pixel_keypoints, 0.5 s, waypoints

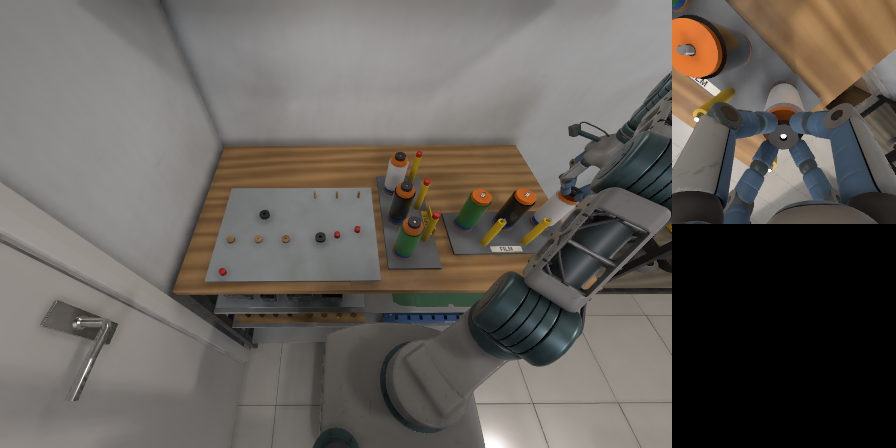R 634 -91 700, 0 57 82, 100 -1 0, 25, tips 0 -23 156, 22 0 157, 0 22 158, -22 0 157. Base. Head 2 55. Camera 686, 0 -57 -82

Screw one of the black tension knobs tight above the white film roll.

R776393499732441510743453488t500514494i478500488m500477488r520500489 B500500500
